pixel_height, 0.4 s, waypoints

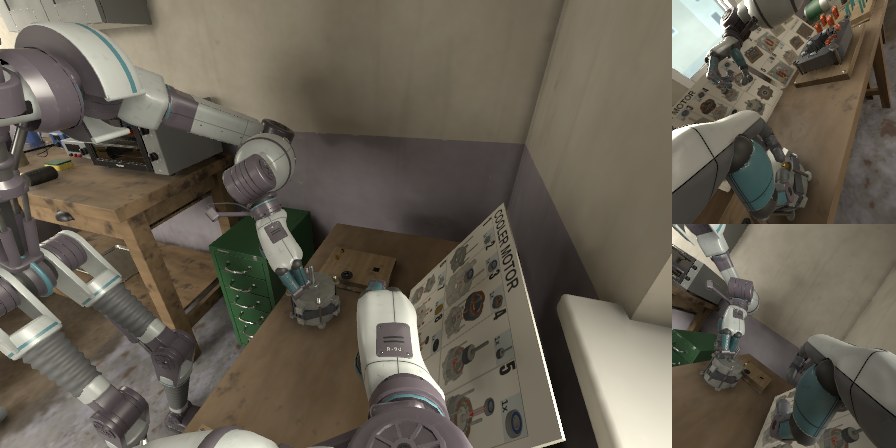R 46 365 295, 7 82 56, 10 -57 82, 19, tips 24 31 133, 25 86 135, 8 54 93. L -115 457 506, 13 99 9, -54 -1 84, 3, tips 24 -42 133, 27 -76 136, 9 -55 89. Base. Camera 535, -2 51 86, 100 4 0

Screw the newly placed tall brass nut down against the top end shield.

R378337169t500499500i500500500m500501500 L291287079500437498497t500495500i500504500m500500504 B500500500
